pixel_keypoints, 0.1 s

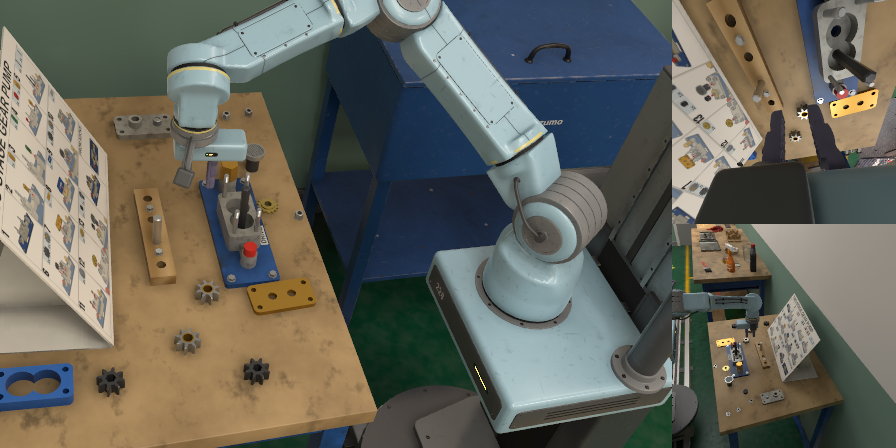R -223 -68 1344, -17 70 69, 97 -1 25, 24. Camera 1071, 17 -70 -69

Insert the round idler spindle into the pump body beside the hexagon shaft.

R331361501314451502343452500
